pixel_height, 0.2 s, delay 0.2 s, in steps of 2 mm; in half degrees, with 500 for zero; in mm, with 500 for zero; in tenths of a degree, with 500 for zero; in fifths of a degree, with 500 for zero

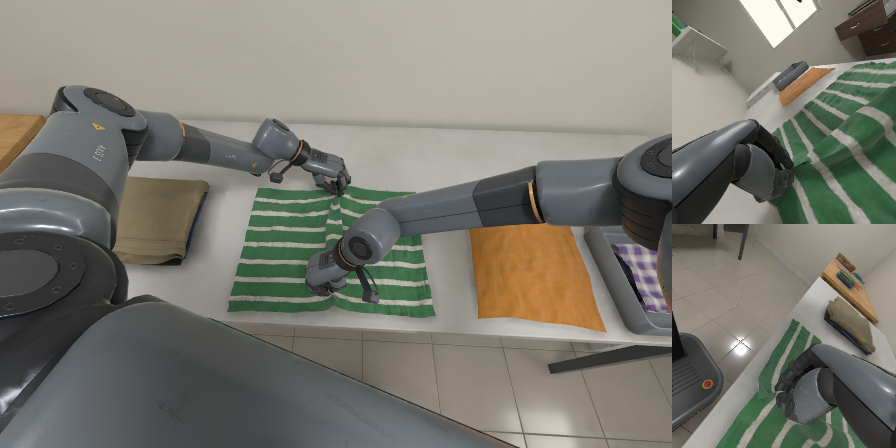R -10 627 230, 18 98 -1, -98 18 5, 0, tips 16 45 120, 24 58 124, 6 57 124, -13 54 121. L -1 626 510, 22 98 0, -98 22 5, 0, tips 18 -42 122, 24 -57 124, 6 -56 123, -13 -52 121. Base. Head 21 57. Camera 1488, 0 84 54, 100 0 0

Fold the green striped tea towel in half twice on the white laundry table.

R332280455498500478500t504519491i499486495m500494497r500499500 L335178455499501477500t503479490i499515494m500506497r500499500 B500500500
